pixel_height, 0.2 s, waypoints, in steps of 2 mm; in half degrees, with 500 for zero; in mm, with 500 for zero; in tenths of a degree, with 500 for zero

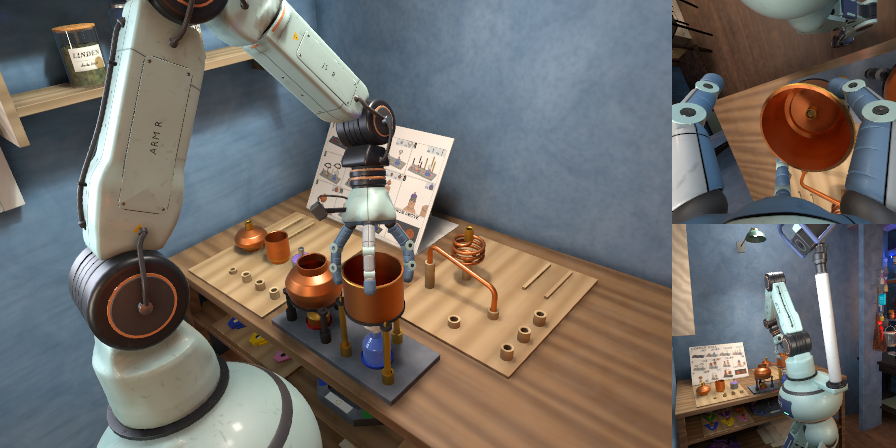R 21 477 656, -3 89 -46, 8 46 88, 121, tips 0 -79 147, 56 27 146, -57 29 146. Base. Camera 1472, -4 49 87, 100 8 0

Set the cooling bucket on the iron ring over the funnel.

R371277498500500500511t500500500i510506500m490506500 B500500500
